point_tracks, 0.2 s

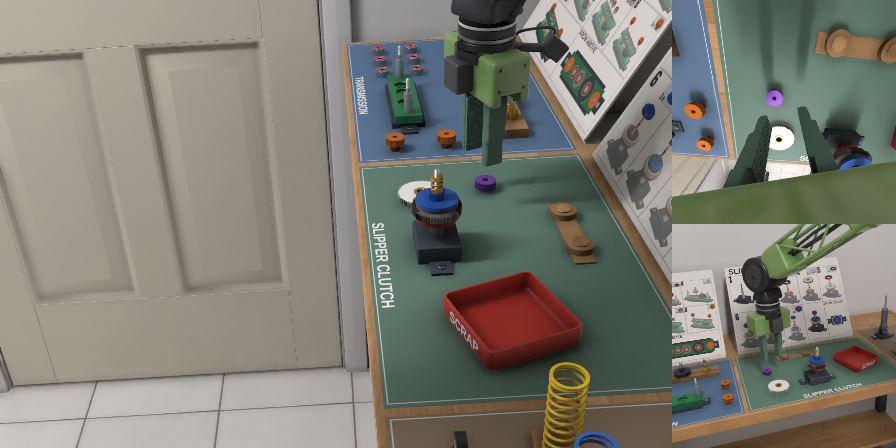R 174 -82 1014, 6 85 53, 37 48 -80, 35. Camera 534, -6 -85 -53
0: (484.6, 59.5, 0.951)
1: (469.2, 145.3, 1.036)
2: (492.7, 164.3, 0.992)

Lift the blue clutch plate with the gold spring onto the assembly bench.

0: (472.5, 42.8, 0.908)
1: (458.0, 133.7, 0.994)
2: (481.1, 153.2, 0.949)
